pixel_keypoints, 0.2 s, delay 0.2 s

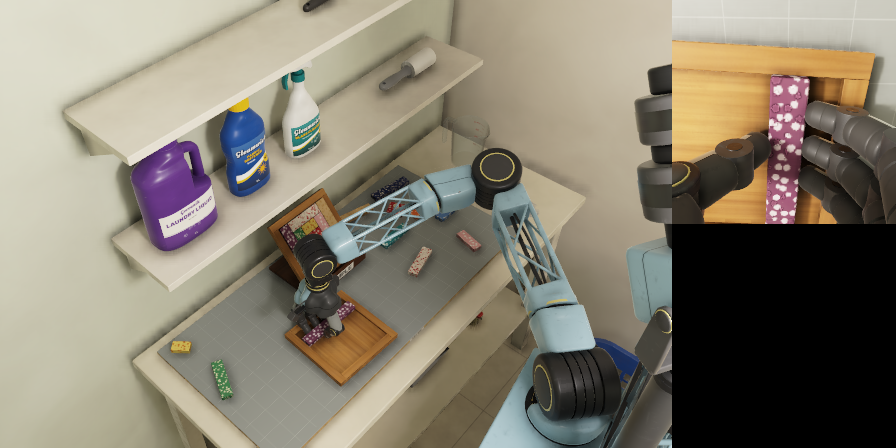R -37 267 1767, 4 69 73, -71 -49 51, 24, tips 0 -23 174, 30 24 177, 0 24 178, -30 24 178. Base. Camera 1494, -3 -70 -71

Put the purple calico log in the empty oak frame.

R483609503489657504481648500t500511496i500493498m500493498r500493498 B500500500
